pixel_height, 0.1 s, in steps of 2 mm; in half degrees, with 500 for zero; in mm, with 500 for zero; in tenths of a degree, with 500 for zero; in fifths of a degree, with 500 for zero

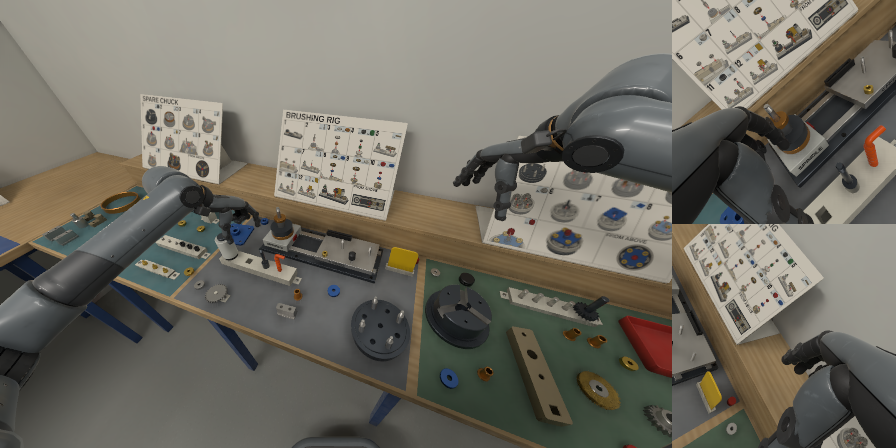R 291 260 375, 0 100 -1, -17 1 99, 96, tips 17 -13 122, 29 106 123, 6 107 125, -18 107 121. L -270 449 472, 7 100 -7, -53 -2 -85, 49, tips 17 -2 124, 28 -91 125, 6 -44 74, -13 -40 67. Base. Head 0 42. Camera 1469, 0 67 74, 100 0 0

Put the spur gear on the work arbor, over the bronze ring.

R479195604500500500500 L230245498502488503501t500500500i500500500m500500500r500500499 B500500500 E500500
